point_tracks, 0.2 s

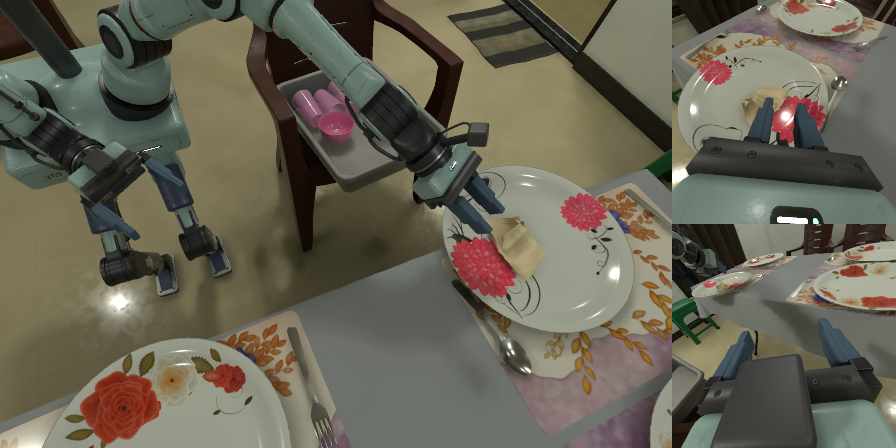R -290 -26 592, 83 55 -9, -53 73 -43, 94. L 236 -11 579, 72 65 24, -59 75 -29, 31. Camera 1333, 2 -50 -87
0: (96.5, 166.1, 0.603)
1: (179.6, 182.5, 0.616)
2: (126.7, 232.8, 0.567)
10: (435.6, 162.8, 0.551)
11: (478.0, 228.0, 0.572)
12: (493.3, 203.8, 0.586)

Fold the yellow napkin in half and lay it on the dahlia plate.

0: (96.6, 166.1, 0.603)
1: (179.6, 182.4, 0.617)
2: (126.8, 232.7, 0.567)
10: (439.6, 158.3, 0.577)
11: (484.4, 216.3, 0.599)
12: (493.5, 196.5, 0.615)
